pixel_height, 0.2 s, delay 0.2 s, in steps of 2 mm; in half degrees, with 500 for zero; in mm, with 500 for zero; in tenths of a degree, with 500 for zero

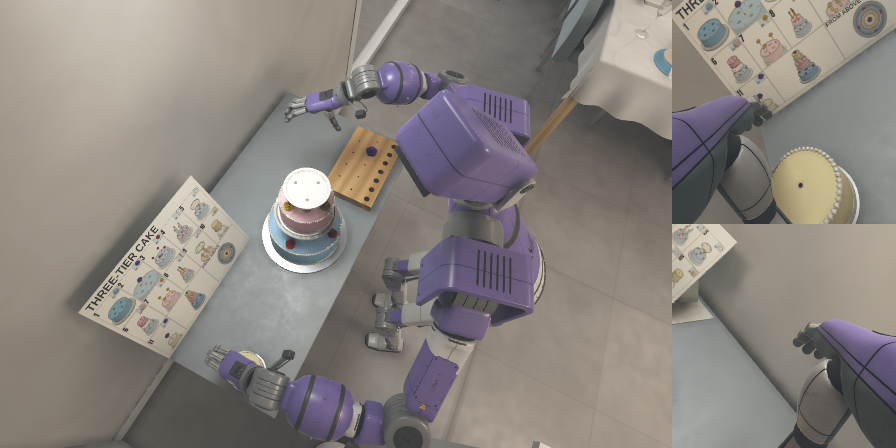R 7 928 777, -17 98 1, -98 -17 3, 96, tips 15 -31 111, 21 125 112, 4 125 113, -13 125 109. L -151 1077 99, 0 100 0, 89 0 -45, 96, tips 15 36 106, 21 -129 108, 4 -130 109, -12 -130 105. Base. Camera 1901, 8 90 43, 100 -8 0

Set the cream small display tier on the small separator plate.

Rt500500500i500500500m500500500r500500500 L244367395500500500500t500485512i500518513m500516514r500515512 B500500500
